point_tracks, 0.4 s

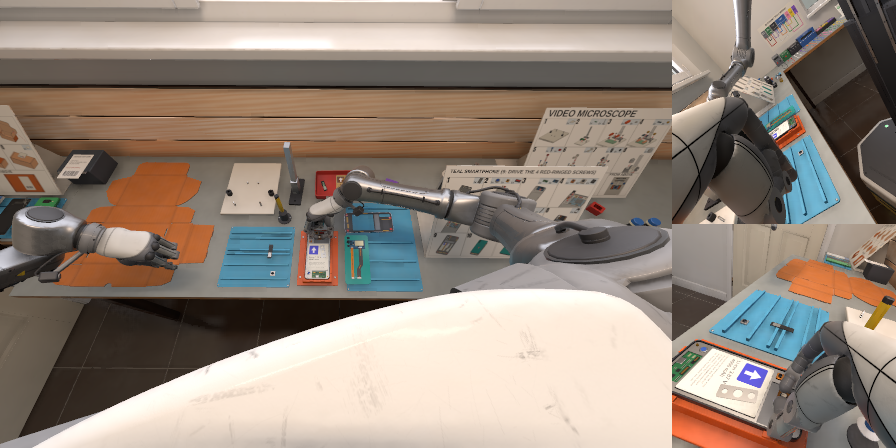R -52 44 798, -6 78 62, -100 -5 -3, 0, tips 18 39 122, 19 62 124, 7 48 68, -11 46 60. L -409 104 619, 31 47 83, -95 15 27, 0, tips 22 -47 87, 19 -49 133, 6 -47 80, -11 -44 71. Base. Head -18 60. Camera 744, 0 -50 -87
0: (319.4, 206.0, 0.724)
1: (321.9, 236.9, 0.798)
2: (315.6, 236.6, 0.798)
3: (0.018, 0.039, 0.122)
4: (0.019, 0.062, 0.124)
5: (0.007, 0.048, 0.068)
6: (-0.011, 0.046, 0.060)
10: (123.2, 245.6, 0.520)
11: (168.7, 264.9, 0.622)
12: (174.9, 264.1, 0.617)
13: (0.022, -0.047, 0.087)
14: (0.019, -0.049, 0.133)
15: (0.006, -0.047, 0.080)
16: (-0.011, -0.044, 0.071)
base: (0.000, 0.000, 0.000)
head: (-0.315, 1.046)

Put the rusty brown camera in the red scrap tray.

0: (319.4, 203.6, 0.713)
1: (321.9, 235.1, 0.788)
2: (315.5, 234.8, 0.787)
3: (0.018, 0.042, 0.121)
4: (0.020, 0.058, 0.122)
5: (0.007, 0.048, 0.070)
6: (-0.011, 0.046, 0.063)
10: (123.2, 245.7, 0.520)
11: (168.7, 265.0, 0.622)
12: (174.9, 264.2, 0.616)
13: (0.023, -0.048, 0.087)
14: (0.018, -0.051, 0.134)
head: (-0.313, 1.046)
